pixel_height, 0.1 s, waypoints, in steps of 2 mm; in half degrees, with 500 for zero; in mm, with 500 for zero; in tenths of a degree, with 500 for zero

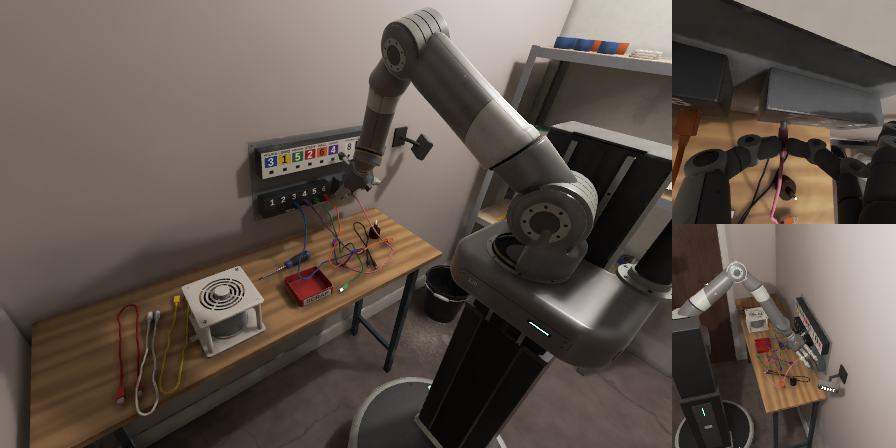R 96 573 1101, -11 81 58, 76 -31 57, 4, tips 0 -16 159, 30 124 158, 0 12 161, -30 121 160. Base. Camera 1562, 4 55 84, 100 -7 0

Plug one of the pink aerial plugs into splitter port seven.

R348191494499500500496t500522485i500501499m500467475r500500500 B501500500
